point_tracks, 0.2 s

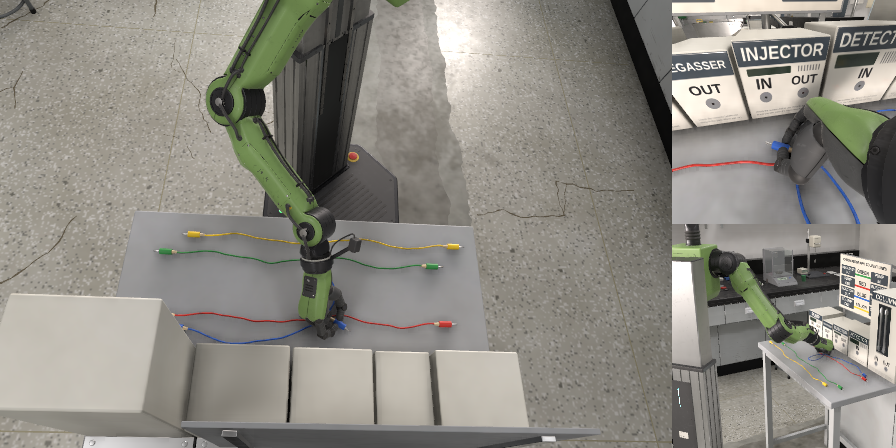R 4 210 1026, 42 63 65, -46 77 -44, 1, tips 18 34 108, 19 56 109, 7 44 64, -10 42 57. Base. Camera 1008, 9 -46 -88
0: (310.6, 293.0, 0.948)
1: (339.1, 319.8, 1.031)
2: (334.4, 328.5, 1.021)
3: (0.018, 0.034, 0.108)
4: (0.019, 0.056, 0.109)
5: (0.007, 0.044, 0.064)
6: (-0.010, 0.042, 0.057)
base: (0.000, 0.000, 0.000)

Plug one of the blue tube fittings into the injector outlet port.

0: (311.4, 289.8, 0.934)
1: (339.6, 318.6, 1.016)
2: (334.6, 326.7, 1.007)
3: (0.022, 0.062, 0.088)
4: (0.025, 0.031, 0.088)
5: (0.007, 0.045, 0.063)
6: (-0.010, 0.043, 0.056)
